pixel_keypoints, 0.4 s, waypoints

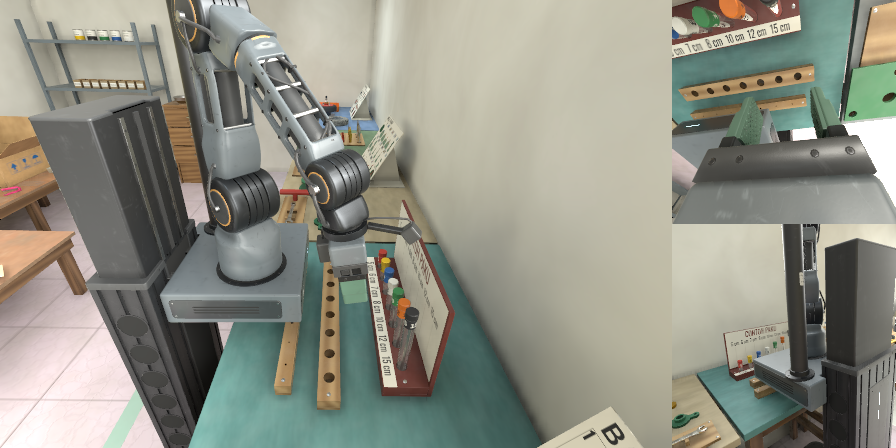R 30 98 541, 15 86 49, 1 49 -87, 60. Base. Camera 1388, 2 -87 -50

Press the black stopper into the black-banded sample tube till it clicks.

done
